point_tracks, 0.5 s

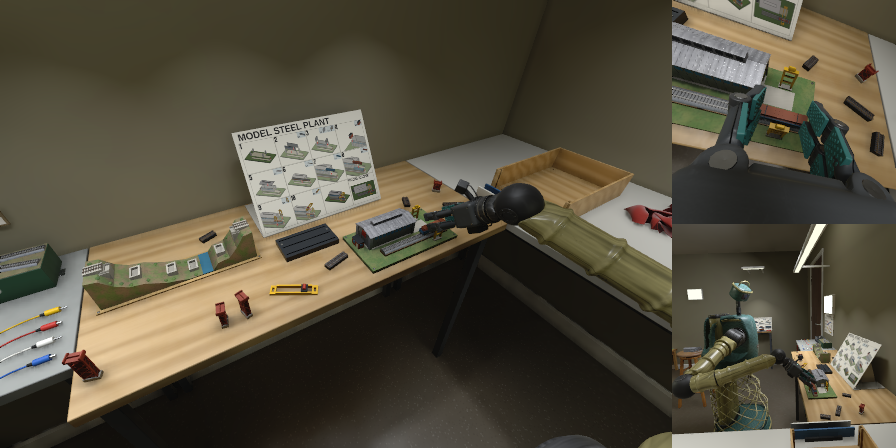R 286 -16 830, -37 10 92, 87 -30 39, 56. Base. Head -22 38. Camera 573, 0 -79 -61
0: (474.3, 211.1, 0.719)
1: (428.9, 221.3, 0.815)
2: (449.5, 213.3, 0.844)
base: (0.000, 0.000, 0.000)
head: (-0.385, 0.657)

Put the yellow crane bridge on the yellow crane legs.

0: (457.7, 205.0, 0.678)
1: (408.9, 219.5, 0.761)
2: (427.3, 208.4, 0.800)
